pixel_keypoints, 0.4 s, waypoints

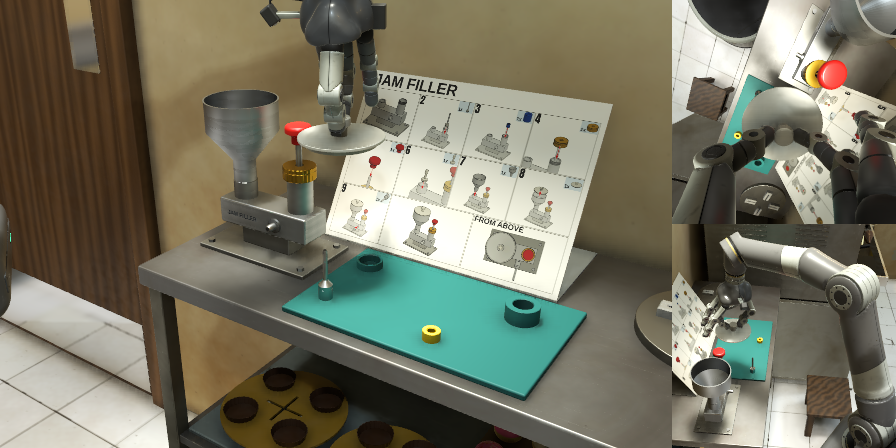R 5 -155 1050, 3 89 46, 19 -46 87, 22, tips 0 -24 175, 30 100 175, 0 21 177, -30 95 176. Base. Camera 562, -1 -91 -41

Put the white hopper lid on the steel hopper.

R426126561429241565434234552t500514495i500500500m500480493r500499500 B500500500
